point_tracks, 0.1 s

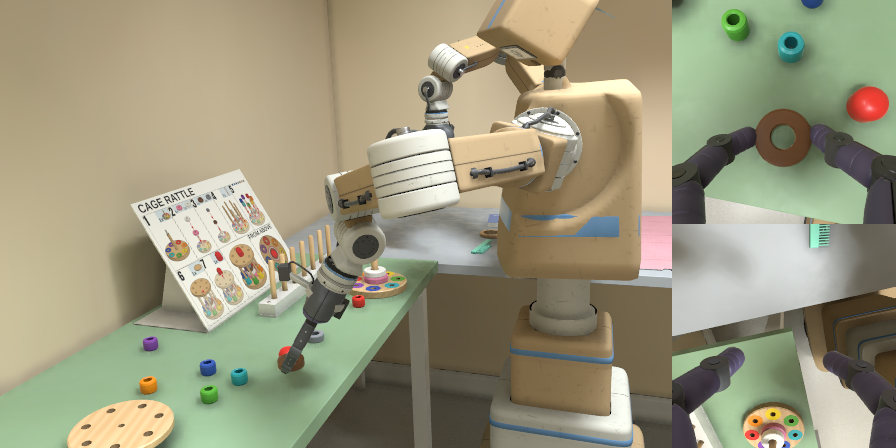R 266 -112 1582, 7 97 25, 79 10 -61, 60, tips 0 -38 146, 0 38 146. L -71 215 981, -45 84 31, 19 -25 95, 38, tips 0 27 146, 0 -27 146. Base. Camera 495, -7 -97 -24
0: (436.0, 133.5, 1.552)
1: (424.0, 179.0, 1.606)
2: (451.3, 180.6, 1.557)
3: (0.000, -0.038, 0.146)
4: (0.000, 0.038, 0.146)
10: (324.1, 296.7, 0.944)
11: (295.5, 348.2, 1.009)
12: (286.3, 364.8, 0.954)
13: (0.000, 0.027, 0.146)
14: (0.000, -0.027, 0.146)
base: (0.000, 0.000, 0.000)

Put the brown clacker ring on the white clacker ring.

0: (435.9, 133.6, 1.553)
1: (423.9, 179.1, 1.607)
2: (451.3, 180.7, 1.558)
3: (0.000, -0.039, 0.146)
10: (330.5, 271.6, 0.984)
11: (308.3, 324.4, 1.048)
12: (298.0, 334.5, 1.009)
13: (0.000, 0.016, 0.143)
14: (0.000, -0.013, 0.142)
